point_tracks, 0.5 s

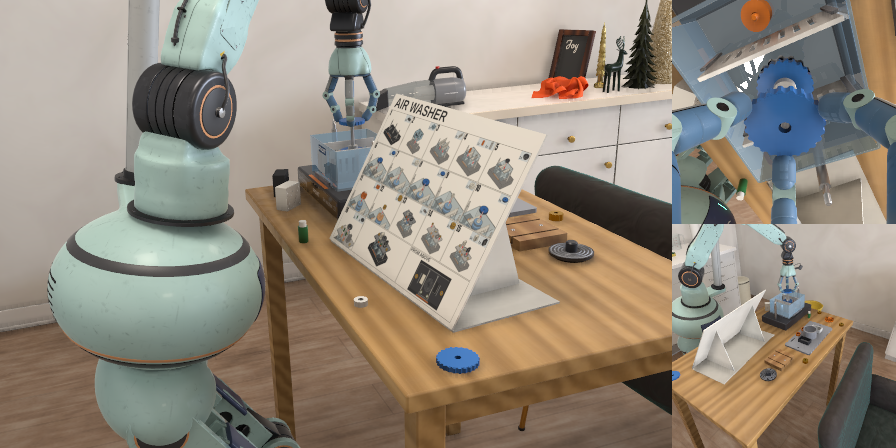R 34 -232 1574, 4 94 34, 83 15 -53, 50, tips 0 -32 147, 29 18 146, -29 17 146. Base. Camera 496, -4 -94 -34
0: (348.5, 59.5, 1.533)
1: (336.9, 114.5, 1.592)
2: (364.4, 117.0, 1.555)
3: (0.000, -0.032, 0.147)
4: (0.029, 0.018, 0.146)
5: (-0.029, 0.017, 0.146)
base: (0.000, 0.000, 0.000)

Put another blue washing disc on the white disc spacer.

0: (348.9, 73.1, 1.542)
1: (340.2, 127.6, 1.598)
2: (361.7, 129.8, 1.568)
3: (0.000, -0.029, 0.146)
4: (0.024, 0.015, 0.144)
5: (-0.024, 0.014, 0.145)
